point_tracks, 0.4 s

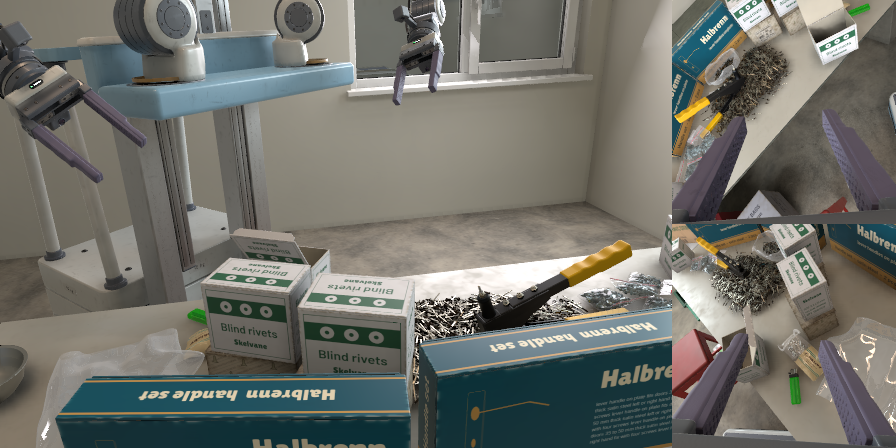R -287 -90 646, 78 62 -1, -55 68 -49, 64. L 156 -262 983, -19 85 -49, -78 17 60, 69. Camera 1144, -5 -93 -36
0: (43.2, 96.5, 0.647)
1: (138.5, 134.7, 0.666)
2: (89.0, 174.0, 0.625)
10: (420.2, 50.0, 1.042)
11: (394.4, 98.1, 1.010)
12: (433.8, 83.5, 0.957)

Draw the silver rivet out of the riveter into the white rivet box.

0: (107.1, 120.0, 0.599)
1: (202.6, 170.1, 0.626)
2: (159.8, 207.3, 0.590)
10: (432.4, 81.2, 0.984)
11: (407.3, 130.5, 0.942)
12: (447.6, 117.3, 0.896)
